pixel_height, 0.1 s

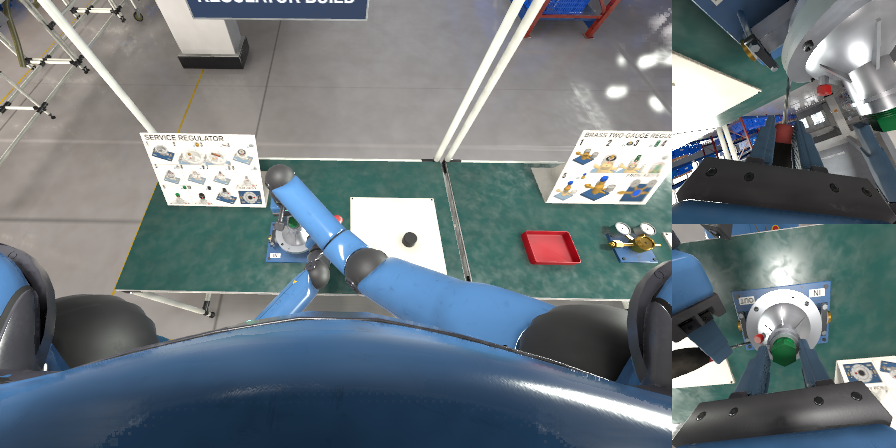R -142 756 396, 0 100 0, -100 0 -6, 41. L -33 792 388, 9 46 88, -77 -52 36, 25. Base. Camera 942, 0 89 45, 100 0 0

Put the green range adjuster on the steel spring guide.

R292219187500447500500 L325226151500500500475 B500500500
